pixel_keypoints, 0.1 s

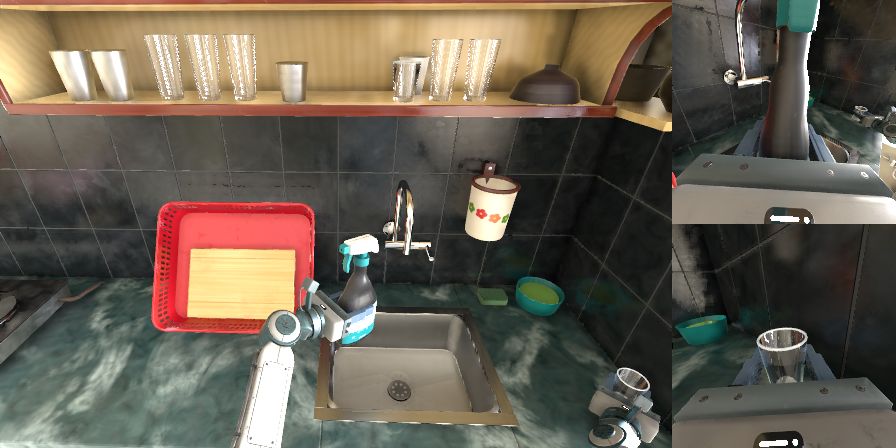R 701 390 827, 69 -29 67, 72 34 -60, 57. L 53 180 794, 78 -14 62, 62 39 -69, 56. Head 2 29. Camera 960, 0 -87 -49

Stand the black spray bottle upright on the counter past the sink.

R782793500772729496807756502 L480639497532627500512603495
